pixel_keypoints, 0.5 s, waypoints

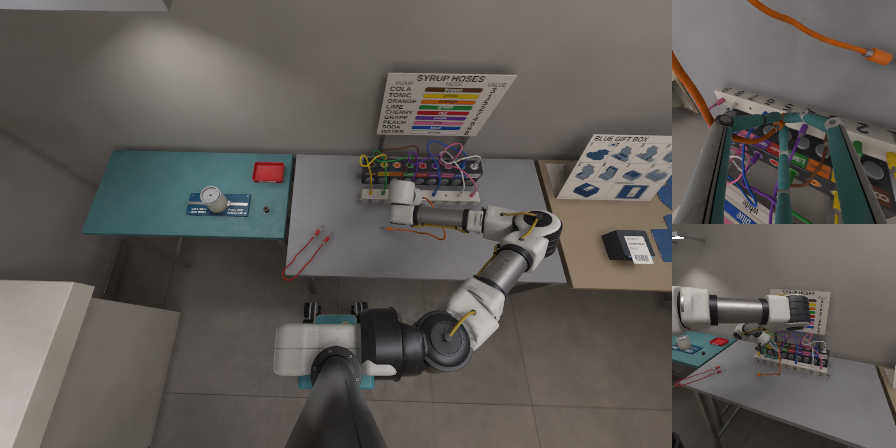R 335 -89 1158, 44 4 90, -82 -38 42, 8, tips 0 -11 198, 5 2 199, -13 7 200. Base. Head 0 68. Camera 1168, 0 -37 -93

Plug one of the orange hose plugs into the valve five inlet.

R581440538588448536585446532t500512496i485492493m519490492 B500500500 E504500
